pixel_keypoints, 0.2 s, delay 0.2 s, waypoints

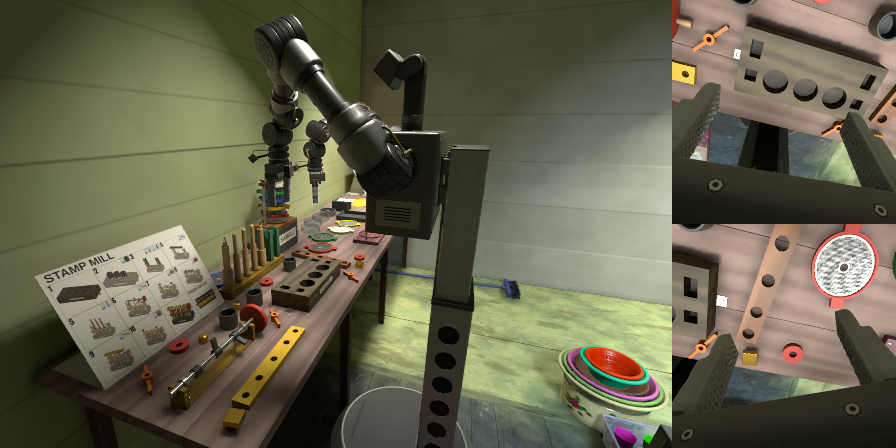R -92 -112 1426, -1 96 29, -10 -29 95, 77. L -185 -82 1078, -1 96 29, 29 -27 92, 94. Base. Camera 591, 1 -96 -29

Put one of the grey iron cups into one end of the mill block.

R467446474471490481465483469 L433455481439503476432516489 B500500500
